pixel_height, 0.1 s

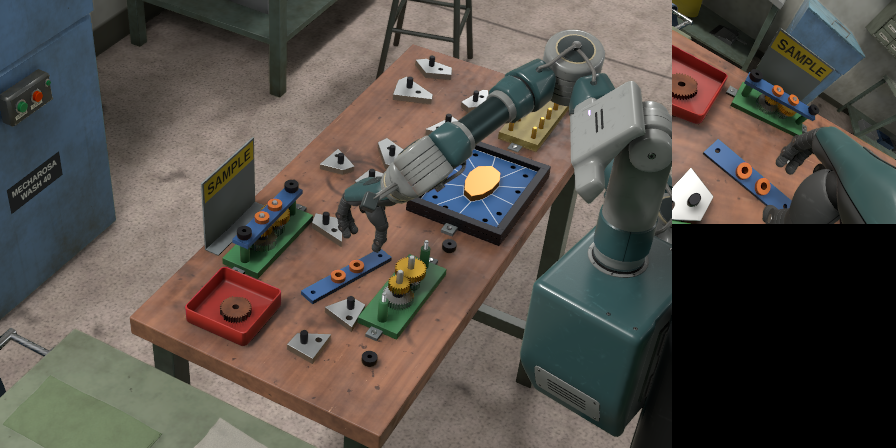R 86 1245 1429, 2 100 -2, -72 3 69, 44, tips 15 17 124, 24 76 126, 6 76 125, -10 40 66, -21 39 59. Base. Camera 1347, 2 65 76, 100 -3 0

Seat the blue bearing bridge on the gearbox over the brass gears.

R348248069501510500494t500504500i500497500m500498500r500500499l500501499 B500500500
